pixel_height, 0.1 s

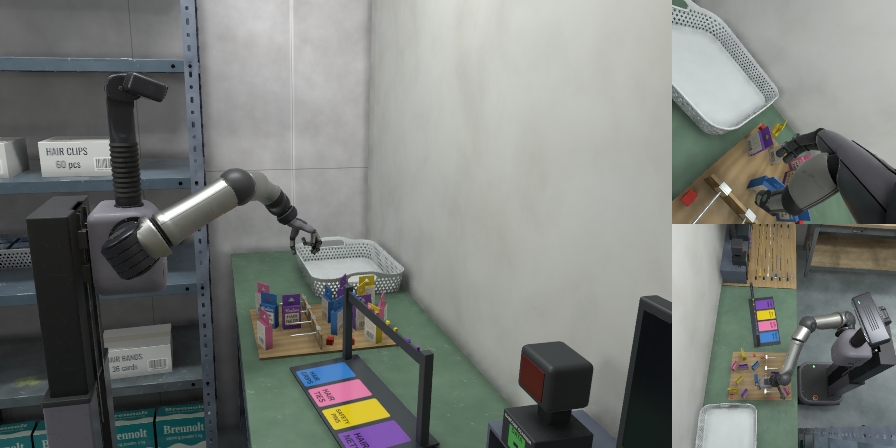R -92 513 1615, 0 100 0, 97 0 22, 45, tips 13 9 105, 20 66 106, 5 69 105, -8 34 56. Base. Camera 721, 0 26 97, 100 -1 0

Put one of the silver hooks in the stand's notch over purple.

R303273131500500500479t500511500i500489500m500488500r500500500
